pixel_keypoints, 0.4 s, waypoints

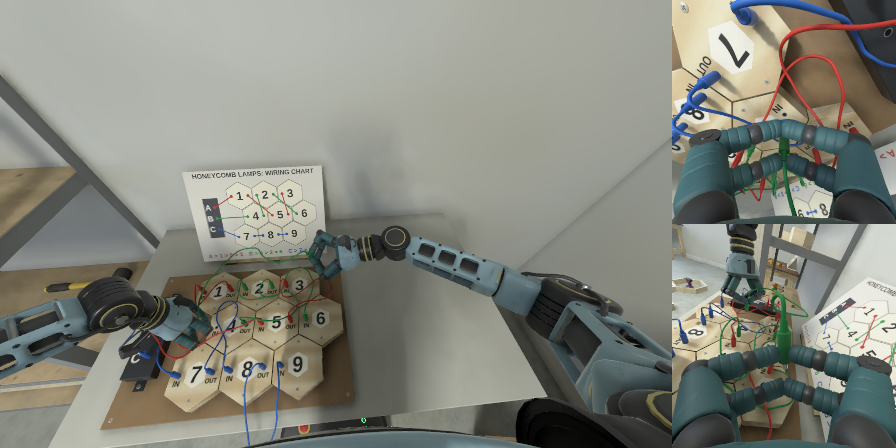R -70 89 572, -96 20 20, -10 -90 43, 5, tips 18 -10 107, 19 11 107, -19 5 107, -19 -5 107. L -329 246 548, 16 53 83, -76 -47 45, 0, tips 19 4 110, 19 -7 111, -19 -8 109, -19 9 109. Base. Head -5 48. Camera 671, 0 -67 -74

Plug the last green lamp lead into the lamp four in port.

R517539500472556503471546498t500506496i500489492m500490492r500510492 L326634500364644500368652500t500494496i500509493m500507495r500494496 B500500500
